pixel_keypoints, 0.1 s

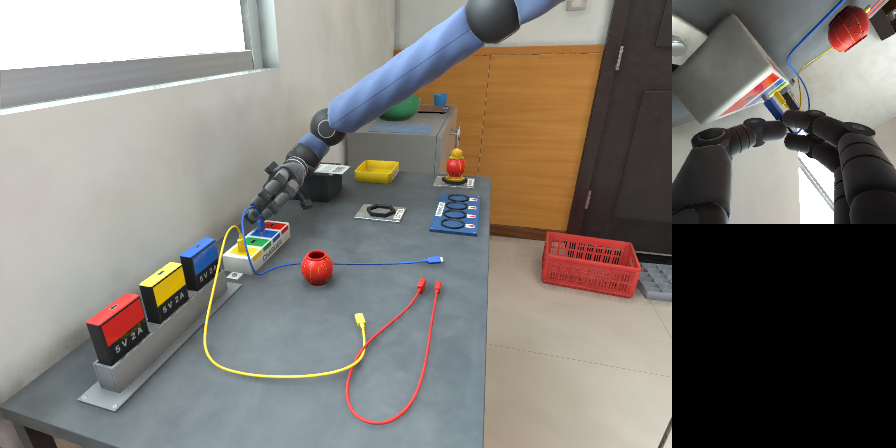R -158 -21 839, -31 55 -78, 66 -46 -59, 0, tips 0 -8 158, 15 7 160, -15 11 159. Base. Camera 397, -3 -91 -40

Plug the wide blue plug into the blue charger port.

R445442504417491508424481503t500501499i500497499m500499500
